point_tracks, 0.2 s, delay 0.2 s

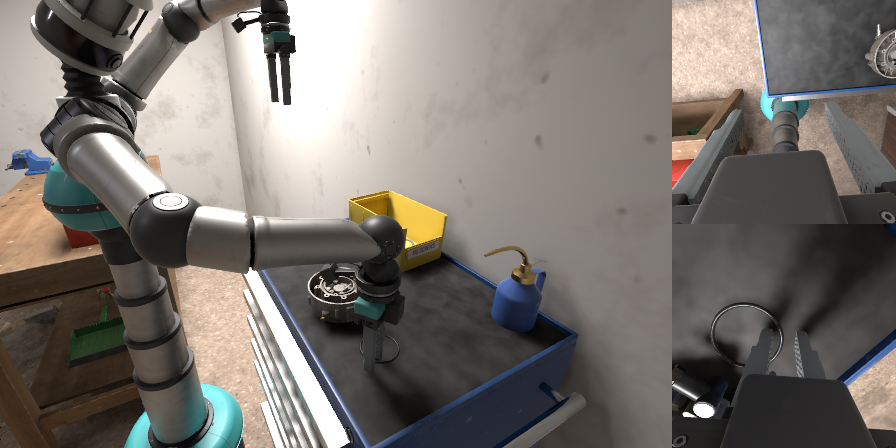R 64 229 575, 0 91 42, -49 36 -79, 22. L -134 -305 814, 1 91 42, 46 37 -81, 80. Camera 461, -1 -91 -42
0: (375.6, 299.7, 0.525)
1: (377.0, 348.7, 0.591)
2: (367.1, 365.2, 0.558)
10: (275.4, 41.2, 0.763)
11: (286.7, 98.7, 0.773)
12: (273.3, 96.1, 0.854)

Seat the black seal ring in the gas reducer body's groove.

0: (376.1, 299.2, 0.526)
1: (374.7, 352.6, 0.583)
2: (369.9, 360.5, 0.567)
10: (275.6, 41.1, 0.763)
11: (286.9, 98.6, 0.773)
12: (273.4, 96.0, 0.854)
